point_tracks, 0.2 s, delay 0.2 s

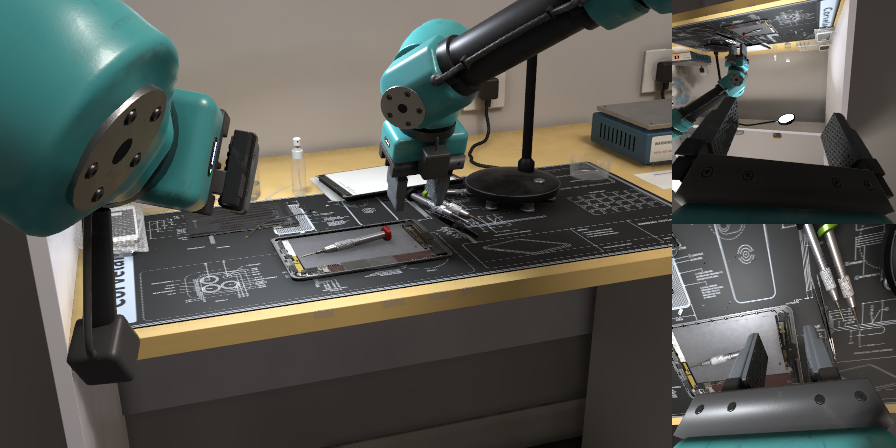R 103 -40 1014, -6 76 65, 96 -14 24, 43. L -106 -35 455, -1 6 100, -98 -18 1, 94. Camera 393, -4 -93 -37
0: (427.0, 113.1, 0.936)
1: (391.9, 195.0, 1.006)
2: (437.3, 188.9, 1.022)
10: (89.3, 123.8, 0.336)
11: (56.5, 145.6, 0.456)
12: (248.7, 180.8, 0.455)

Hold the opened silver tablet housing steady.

0: (427.5, 121.0, 0.939)
1: (392.1, 202.0, 1.009)
2: (437.5, 195.9, 1.024)
10: (89.2, 123.9, 0.336)
11: (56.5, 145.6, 0.456)
12: (248.7, 180.8, 0.455)
